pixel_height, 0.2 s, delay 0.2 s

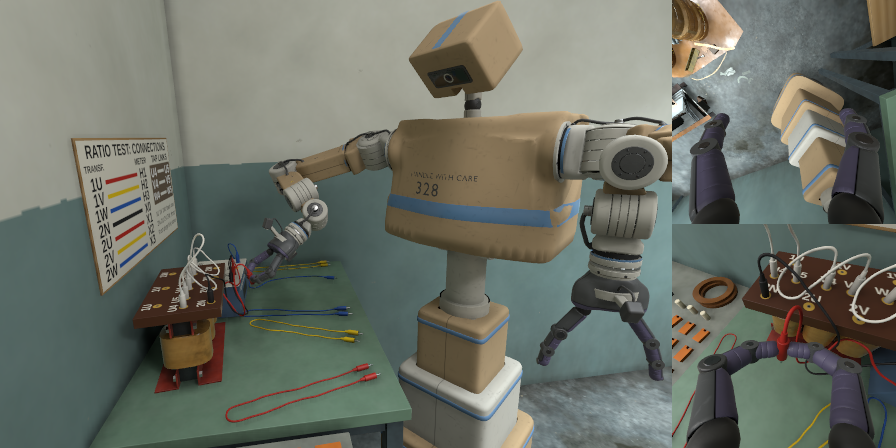R -219 331 826, -68 56 -47, -55 4 83, 6, tips 0 -13 129, 0 10 130. L 392 349 496, 0 100 0, -96 0 28, 126, tips 0 75 146, 0 -74 147. Base. Camera 531, -1 23 97, 100 3 0

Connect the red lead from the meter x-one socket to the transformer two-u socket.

R234266232497516513494t500516489i500476481 L597363182500500500500 B500500500
